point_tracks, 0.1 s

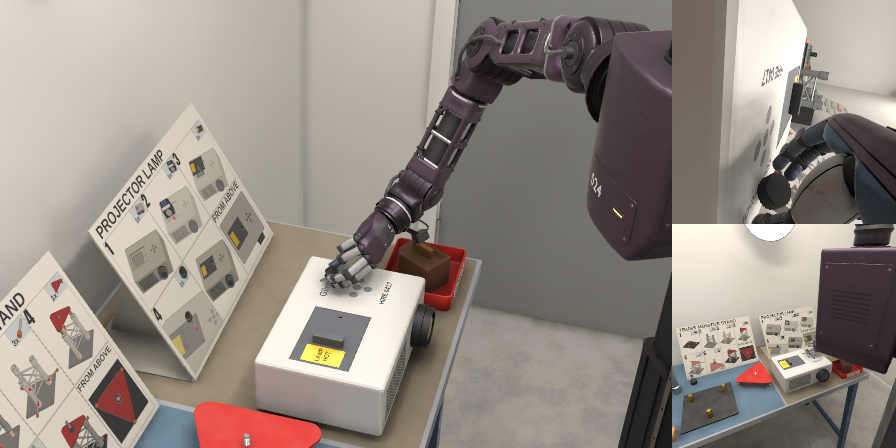R -1 78 1652, -84 48 26, 0 47 -88, 37, tips 13 15 105, 20 64 105, 5 64 105, -9 34 55, -18 33 50. Base. Camera 1926, 2 -82 -57
0: (397.9, 236.1, 1.620)
1: (334.7, 262.3, 1.677)
2: (334.5, 280.2, 1.627)
3: (0.013, 0.015, 0.105)
4: (0.020, 0.064, 0.105)
5: (0.005, 0.064, 0.105)
6: (-0.009, 0.034, 0.055)
7: (-0.018, 0.033, 0.050)
base: (0.000, 0.000, 0.000)

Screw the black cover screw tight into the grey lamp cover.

0: (397.9, 236.0, 1.620)
1: (334.8, 263.5, 1.672)
2: (334.6, 278.6, 1.630)
3: (0.013, 0.021, 0.105)
4: (0.020, 0.054, 0.105)
5: (0.005, 0.059, 0.105)
7: (-0.018, 0.033, 0.049)
